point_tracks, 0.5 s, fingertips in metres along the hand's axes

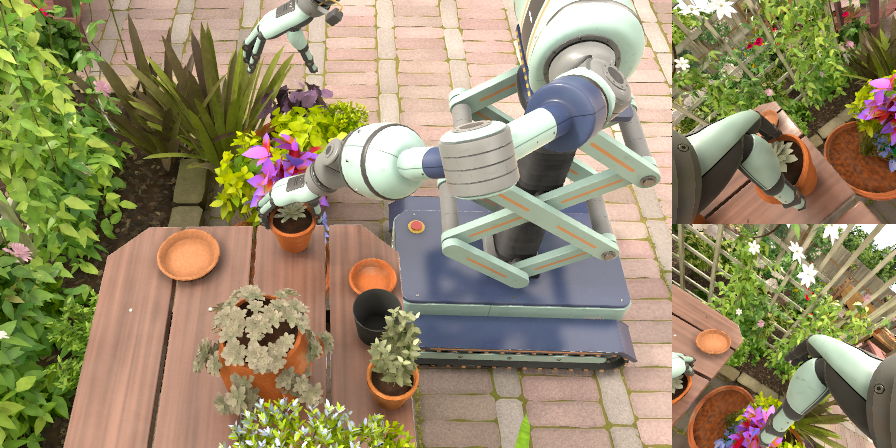R -102 -296 1268, 0 61 79, -100 -3 2, 96, tips 15 -12 123, 21 106 124, 4 106 125, -13 107 122. L -84 -14 1334, 0 61 79, 99 10 -8, 83, tips 15 2 125, 20 -97 127, 4 -96 125, -12 -93 122. Camera 1738, 0 -61 -79
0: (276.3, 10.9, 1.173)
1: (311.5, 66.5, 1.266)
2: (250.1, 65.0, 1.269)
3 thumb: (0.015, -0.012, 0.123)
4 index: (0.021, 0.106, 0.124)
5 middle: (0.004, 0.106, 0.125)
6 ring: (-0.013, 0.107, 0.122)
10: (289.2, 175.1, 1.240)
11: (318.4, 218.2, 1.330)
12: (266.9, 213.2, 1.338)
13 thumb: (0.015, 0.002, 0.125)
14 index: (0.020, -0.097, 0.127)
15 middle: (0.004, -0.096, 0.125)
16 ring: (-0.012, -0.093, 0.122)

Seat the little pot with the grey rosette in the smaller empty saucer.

0: (276.9, 10.5, 1.172)
1: (312.0, 66.2, 1.266)
2: (250.5, 64.6, 1.269)
10: (320.2, 174.4, 1.185)
11: (344.2, 219.7, 1.276)
12: (298.8, 213.8, 1.284)
13 thumb: (0.014, -0.016, 0.126)
14 index: (0.020, -0.090, 0.129)
15 middle: (0.005, -0.085, 0.125)
16 ring: (-0.012, -0.094, 0.122)
